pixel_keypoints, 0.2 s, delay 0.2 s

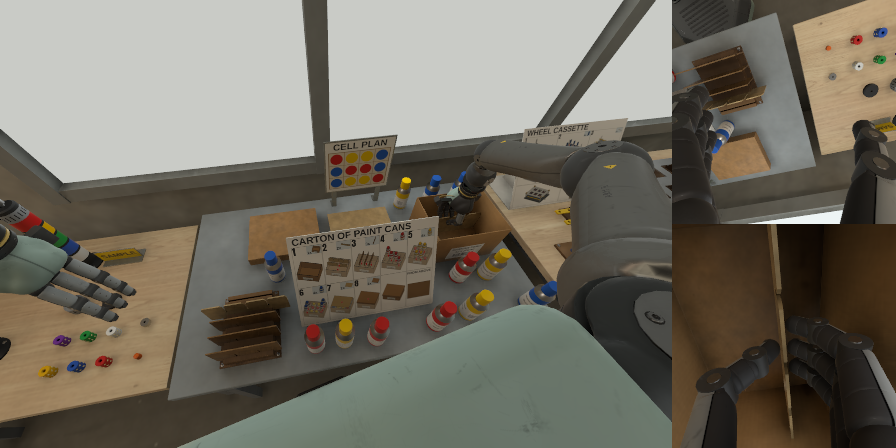R 409 -20 921, -3 53 84, -18 -83 52, 6, tips 0 -13 145, 23 11 146, 0 11 146, -23 11 146. L -450 125 445, 0 62 79, -98 -14 12, 126, tips 0 76 145, 23 -74 147, 0 -74 147, -23 -74 147. Base. Camera 804, 0 -61 -79

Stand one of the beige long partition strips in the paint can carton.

R625460500613497497608484503t500498500i500504500m500504500r500504500 L177553500 B500500500
